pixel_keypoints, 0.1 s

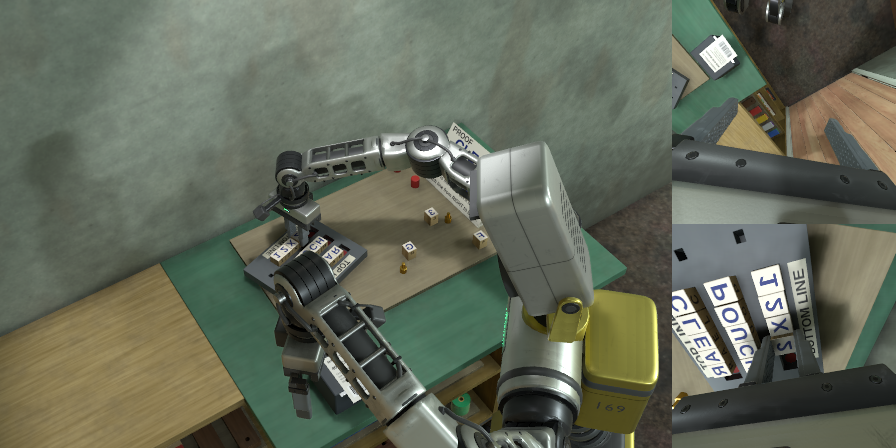R -86 28 1873, 4 68 73, -77 -45 46, 25. L -30 211 1171, 4 67 74, -23 73 -65, 110. Base. Camera 1453, -4 -67 -74

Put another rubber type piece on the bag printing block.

R457464502465522505458516498 L473647500 B500500500
